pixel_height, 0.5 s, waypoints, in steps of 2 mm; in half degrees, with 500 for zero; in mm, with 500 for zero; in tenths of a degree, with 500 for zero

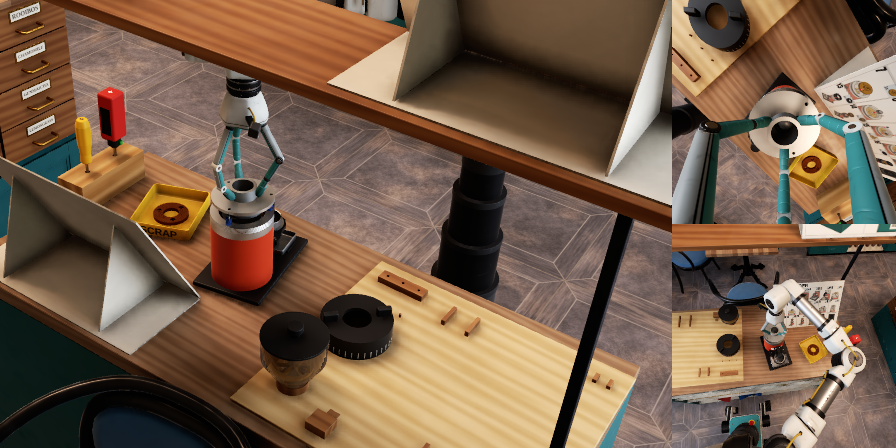R -113 943 1415, 0 100 0, -98 0 22, 44, tips 0 -27 198, 25 14 199, -25 15 199. Base. Camera 1991, 4 58 81, 100 -6 0

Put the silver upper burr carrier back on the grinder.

R241192520500498500485t500521494i470483489m531482489 B500500500
